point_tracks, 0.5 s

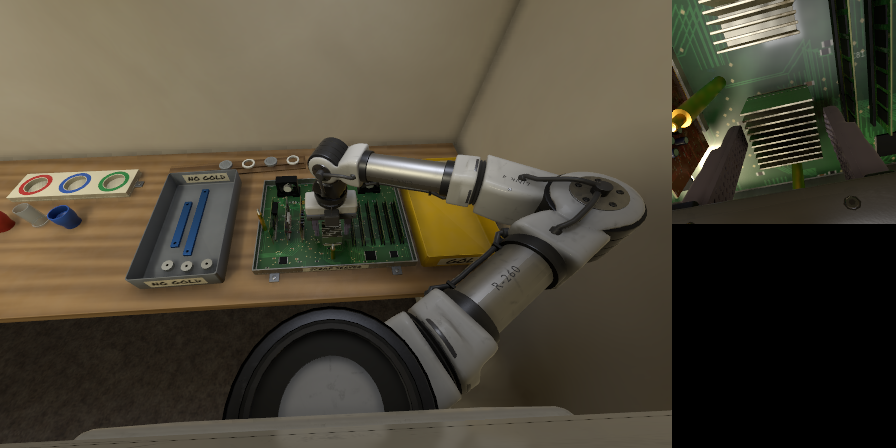R -11 15 656, 0 58 81, 100 -5 3, 63. Base. Head -2 54. Camera 1411, 0 -58 -81
0: (329.9, 197.3, 0.559)
1: (314.4, 229.6, 0.655)
2: (347.1, 227.9, 0.658)
base: (0.000, 0.000, 0.000)
head: (-0.039, 0.951)

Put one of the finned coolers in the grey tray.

0: (329.8, 197.4, 0.559)
1: (319.1, 229.3, 0.656)
2: (342.3, 228.2, 0.658)
